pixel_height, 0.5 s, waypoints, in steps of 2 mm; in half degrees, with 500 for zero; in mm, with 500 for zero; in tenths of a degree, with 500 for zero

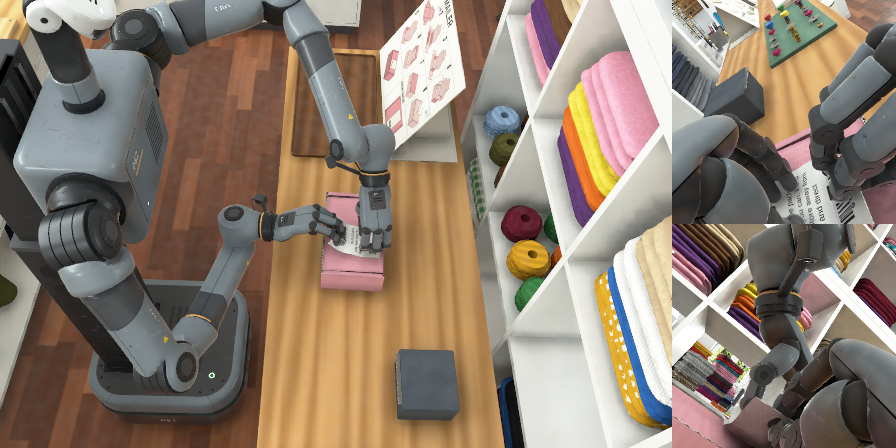R 58 1071 689, 86 51 -8, 50 -86 -4, 0, tips 17 43 122, 24 53 125, 6 54 124, -13 46 118. L 118 1084 681, -4 100 -3, -19 2 98, 19, tips 17 -30 122, 25 -65 124, 6 -66 124, -14 -67 121. Base. Camera 1991, 4 83 55, 100 -5 0

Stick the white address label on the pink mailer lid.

R337230460500500500500t500497500i500503500m500503501r500503500 L363239450499500500506t500504501i501496501m500497501r499500500 B500500500
